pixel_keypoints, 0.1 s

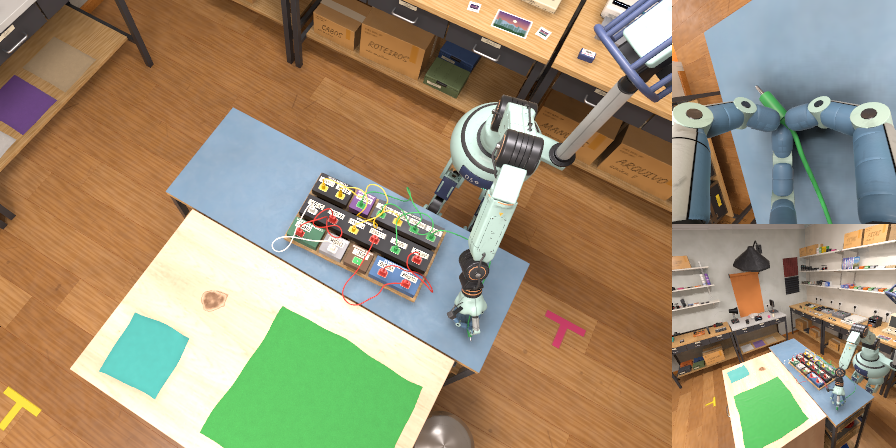R 417 327 1619, 9 83 55, -16 -53 83, 6, tips 0 -13 131, 10 4 131, -9 3 132. Base. Camera 1626, 2 -38 -92

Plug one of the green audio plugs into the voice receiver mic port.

R634609489633655492631649487t500504499i493497496m507497495 B500500500
